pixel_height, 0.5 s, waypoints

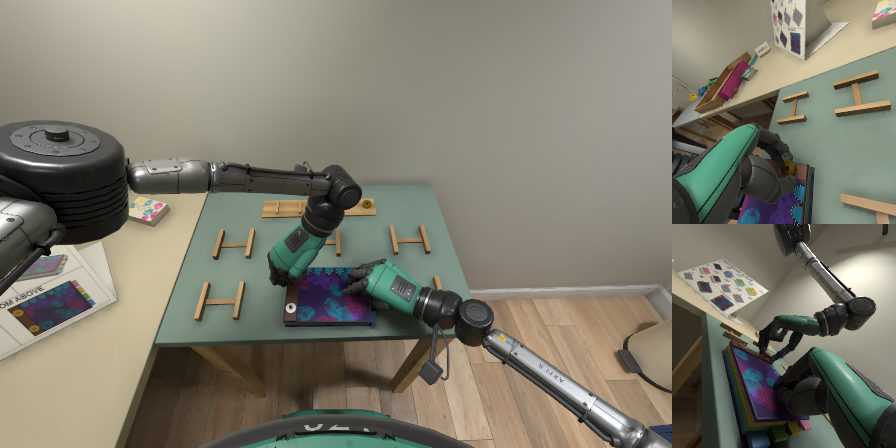R 34 528 264, -55 76 35, -65 -65 39, 0, tips 14 48 122, 23 53 127, 4 51 126, -13 47 122, -27 49 109. L -88 516 298, -1 100 0, 81 0 58, 17, tips 14 -29 125, 24 -63 125, 6 -60 125, -10 -43 56, -22 -42 51. Base. Head 0 48. Camera 565, 0 77 64, 100 0 0

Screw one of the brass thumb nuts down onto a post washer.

R352292029498500499500t501500501i498491497m501495498r500500500l500500500 L293271051501393499509t500505500i500496500m500495499r500500500l501501501 B500500500 E499500
